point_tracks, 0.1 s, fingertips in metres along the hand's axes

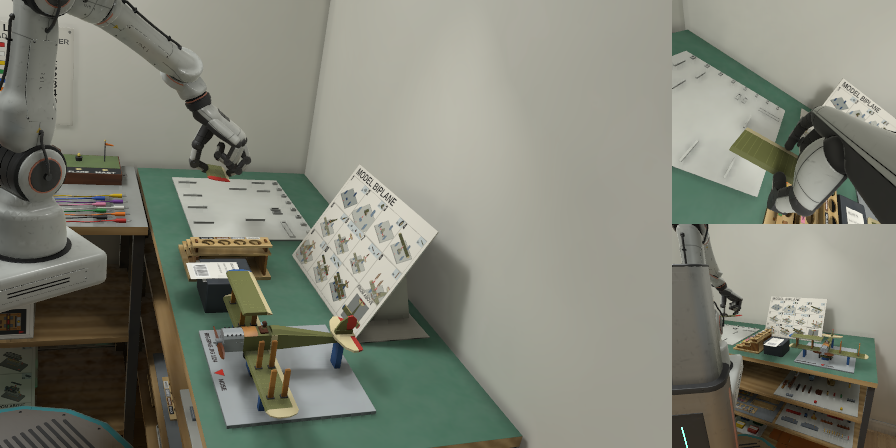R -313 -130 1807, -25 90 36, 95 15 29, 28, tips 23 33 157, 23 101 159, 9 63 90, -14 60 80, -32 59 73. Base. Camera 793, 16 -91 -38
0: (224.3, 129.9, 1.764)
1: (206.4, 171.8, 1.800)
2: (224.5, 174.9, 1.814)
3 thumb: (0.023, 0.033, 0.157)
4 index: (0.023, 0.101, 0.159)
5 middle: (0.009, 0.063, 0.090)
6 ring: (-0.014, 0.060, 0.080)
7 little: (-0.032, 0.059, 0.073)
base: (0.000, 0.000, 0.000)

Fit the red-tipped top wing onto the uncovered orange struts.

0: (229.5, 136.0, 1.726)
1: (212.6, 179.5, 1.757)
2: (225.2, 182.3, 1.765)
3 thumb: (0.024, 0.037, 0.156)
4 index: (0.024, 0.097, 0.157)
6 ring: (-0.014, 0.061, 0.079)
7 little: (-0.031, 0.059, 0.074)
